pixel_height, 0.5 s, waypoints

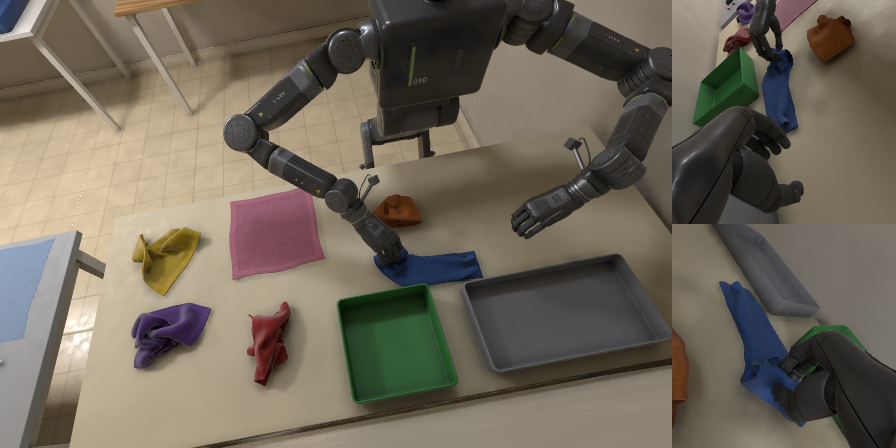R 65 868 394, 19 97 -18, 72 -26 -65, 3, tips 18 44 121, 22 62 126, 4 62 126, -13 55 122, -28 57 109. L 419 793 429, 0 100 0, 97 0 25, 41, tips 15 -19 124, 21 -75 125, 4 -75 125, -13 -76 122, -28 -78 109. Base. Camera 910, -9 87 49, 99 10 0

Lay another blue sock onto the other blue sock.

R396251073517484524497t501522489i498481493m501489495r500499500l500500500 L527221117500500500499t500500500m500501500r500500500l500500500 B500500500
